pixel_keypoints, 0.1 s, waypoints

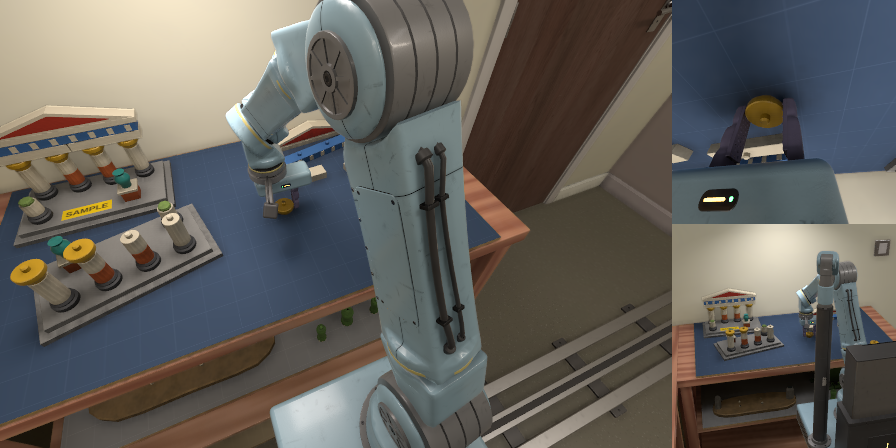R -126 -34 668, 0 66 75, -92 29 -26, 38. Base. Camera 505, 0 -66 -75

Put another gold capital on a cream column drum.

R429404500449469498428479502 B500500500
